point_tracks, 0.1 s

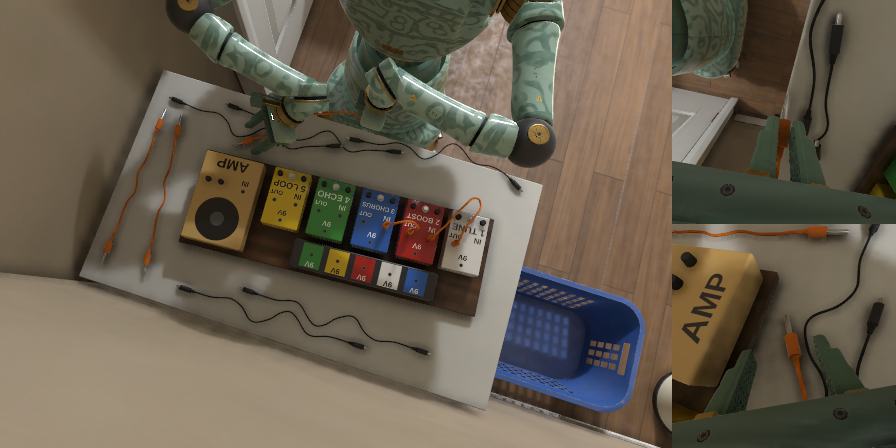R -196 -206 1158, -68 29 67, -24 -96 18, 58. L 79 -242 1139, -10 15 98, -30 94 -17, 12. Base. Camera 1944, 0 -17 -98
0: (283.7, 114.4, 1.078)
1: (256.4, 151.7, 1.151)
2: (249.6, 121.7, 1.165)
10: (378.3, 100.0, 1.021)
11: (366.6, 126.4, 1.136)
12: (370.6, 114.0, 1.142)
base: (0.000, 0.000, 0.000)

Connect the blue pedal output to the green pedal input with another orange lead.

0: (279.1, 112.5, 1.081)
1: (252.1, 149.9, 1.155)
2: (245.4, 120.0, 1.168)
10: (378.3, 99.9, 1.021)
11: (367.4, 124.0, 1.137)
12: (369.9, 116.3, 1.140)
